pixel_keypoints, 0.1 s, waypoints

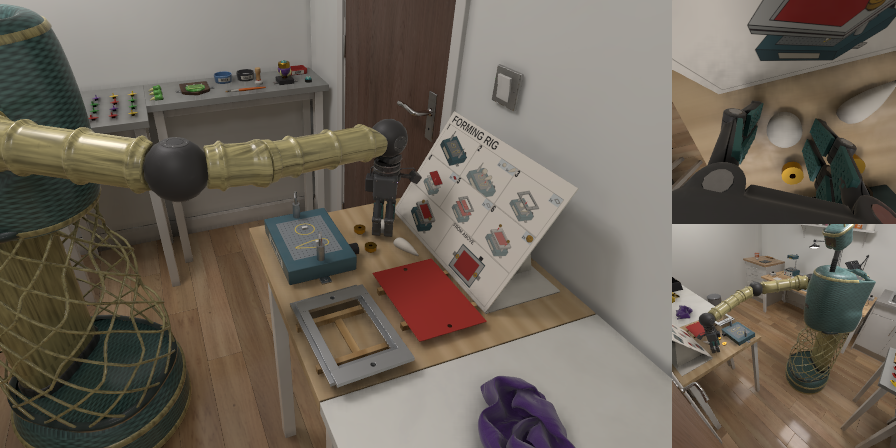R 122 -5 1250, 0 83 55, -16 54 -82, 64. Base. Camera 706, 0 -83 -55

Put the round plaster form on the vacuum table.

R549434500548484497545507502
